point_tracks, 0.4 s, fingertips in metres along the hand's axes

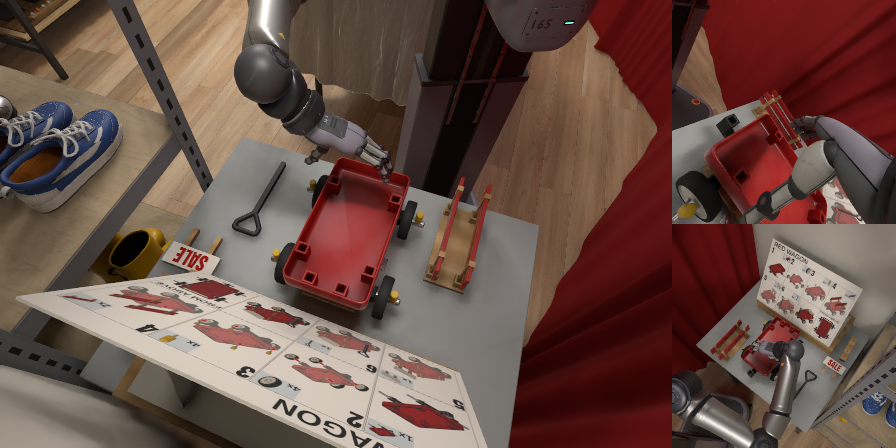R 20 -92 628, 9 54 84, 98 12 -18, 81, tips 13 -25 95, 17 101 97, 3 102 98, -11 102 94. Base. Camera 653, 0 -51 -86
0: (342.1, 106.9, 0.528)
1: (317.2, 162.9, 0.637)
2: (378.6, 169.0, 0.619)
3 thumb: (0.013, -0.025, 0.095)
4 index: (0.017, 0.101, 0.097)
5 middle: (0.003, 0.102, 0.098)
6 ring: (-0.011, 0.102, 0.094)
base: (0.000, 0.000, 0.000)

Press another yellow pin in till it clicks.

0: (344.9, 117.1, 0.510)
1: (318.5, 179.0, 0.613)
2: (381.6, 167.9, 0.613)
3 thumb: (0.013, -0.020, 0.098)
4 index: (0.017, 0.098, 0.098)
5 middle: (0.003, 0.100, 0.099)
6 ring: (-0.011, 0.103, 0.094)
